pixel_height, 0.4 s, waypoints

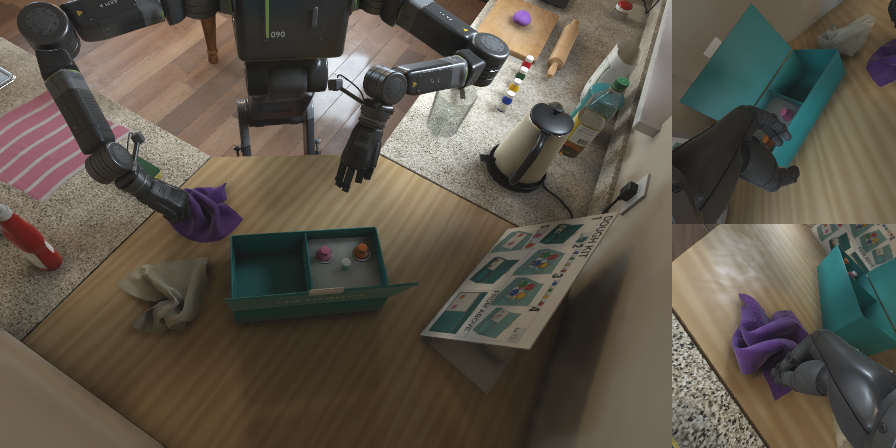R -280 971 599, -1 100 1, 99 1 -11, 0, tips 15 47 125, 24 50 125, 5 45 124, -10 41 58, -22 40 52. L 128 805 631, 0 100 -1, 35 1 94, 37, tips 14 -21 125, 24 -72 125, 6 -72 125, -10 -40 66, -22 -39 59. Base. Camera 988, 10 85 52, 99 -12 0

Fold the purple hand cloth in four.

R176211029500500500500t502523490i497491495m500492495r500501498l500501499 L347175184500500500499t500501500i500499500m500499500r500499499l501500499 B500500500
